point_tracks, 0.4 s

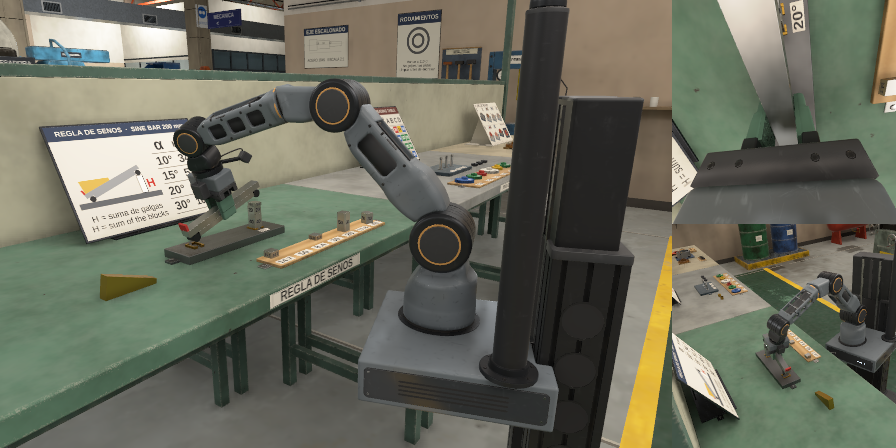R -266 -32 1129, 20 83 52, 81 16 -57, 25. Base. Camera 363, 0 -96 -27
0: (204.8, 164.0, 1.066)
1: (215.9, 208.2, 1.141)
2: (228.8, 210.9, 1.116)
base: (0.000, 0.000, 0.000)

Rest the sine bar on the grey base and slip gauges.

0: (205.4, 166.0, 1.068)
1: (219.9, 210.7, 1.136)
2: (225.8, 212.0, 1.124)
